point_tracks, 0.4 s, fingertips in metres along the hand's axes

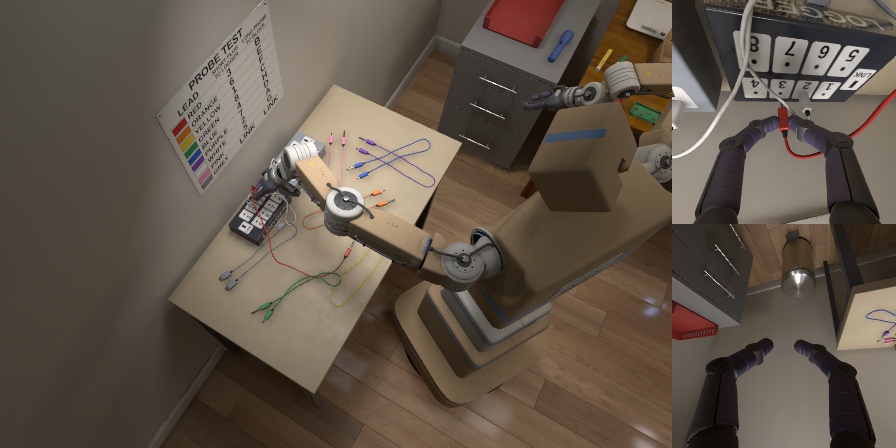R 619 -389 1531, -41 -16 90, -79 56 -26, 24, tips 0 -21 146, 0 20 147. L -245 -104 1486, -57 24 78, -32 81 -49, 6, tips 0 11 145, 0 -11 146. Base. Camera 1389, -2 -43 -90
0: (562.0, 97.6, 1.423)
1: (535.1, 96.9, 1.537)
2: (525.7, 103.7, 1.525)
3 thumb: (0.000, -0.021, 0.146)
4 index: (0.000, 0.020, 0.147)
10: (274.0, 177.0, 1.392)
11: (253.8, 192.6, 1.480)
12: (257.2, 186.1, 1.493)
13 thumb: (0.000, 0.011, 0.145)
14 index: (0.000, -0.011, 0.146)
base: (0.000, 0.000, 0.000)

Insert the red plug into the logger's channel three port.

0: (561.9, 97.6, 1.423)
1: (535.0, 96.9, 1.537)
2: (525.6, 103.8, 1.525)
10: (274.3, 178.0, 1.396)
11: (254.4, 192.5, 1.485)
12: (257.1, 187.5, 1.495)
13 thumb: (0.000, 0.001, 0.141)
14 index: (0.000, 0.005, 0.139)
